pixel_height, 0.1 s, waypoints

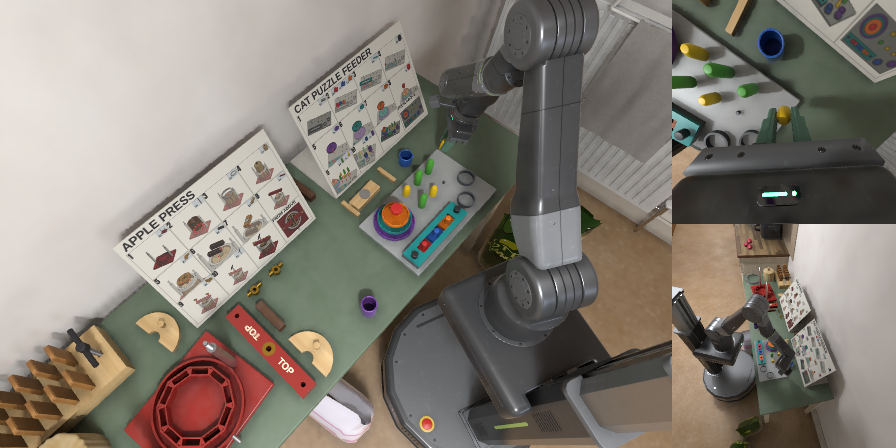R 276 987 751, -20 98 2, 6 0 100, 19. Base. Camera 1068, -3 89 45, 100 3 0

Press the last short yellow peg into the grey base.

R446164075500500500481
